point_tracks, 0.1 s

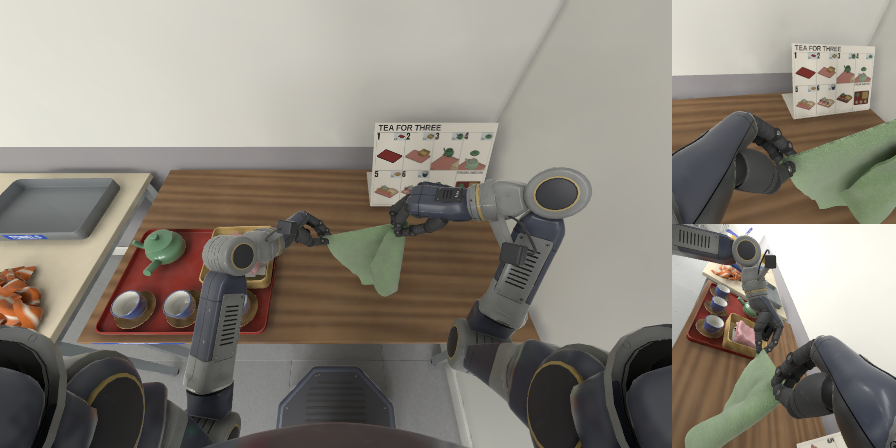R 135 13 504, -26 47 85, -89 -45 -3, 0, tips 17 45 122, 24 52 124, 5 56 124, -10 43 56, -22 42 51. L -29 38 611, 68 41 61, 1 82 -57, 0, tips 17 -44 123, 25 -56 125, 7 -53 124, -10 -43 56, -22 -42 51. Base. Head 0 54. Camera 765, 0 -58 -81
0: (439.3, 196.0, 0.402)
1: (407.0, 231.8, 0.504)
2: (398.1, 227.2, 0.503)
3: (0.017, 0.045, 0.122)
4: (0.024, 0.052, 0.124)
5: (0.005, 0.056, 0.124)
6: (-0.010, 0.043, 0.056)
7: (-0.022, 0.042, 0.051)
10: (283.2, 217.7, 0.538)
11: (323.1, 242.4, 0.605)
12: (323.2, 235.3, 0.617)
13: (0.017, -0.044, 0.123)
14: (0.025, -0.056, 0.125)
15: (0.007, -0.053, 0.124)
16: (-0.010, -0.043, 0.056)
17: (-0.022, -0.042, 0.051)
base: (0.000, 0.000, 0.000)
head: (-0.002, 0.951)

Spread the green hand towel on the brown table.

0: (436.7, 199.6, 0.405)
1: (405.4, 234.8, 0.506)
2: (396.5, 230.5, 0.506)
3: (0.018, 0.064, 0.112)
4: (0.021, 0.044, 0.120)
5: (0.005, 0.044, 0.118)
6: (-0.011, 0.043, 0.057)
7: (-0.021, 0.041, 0.052)
10: (278.2, 219.2, 0.528)
11: (318.7, 244.5, 0.596)
12: (318.9, 237.2, 0.607)
13: (0.019, -0.067, 0.112)
14: (0.021, -0.042, 0.119)
15: (0.005, -0.042, 0.118)
16: (-0.010, -0.043, 0.055)
17: (-0.021, -0.041, 0.052)
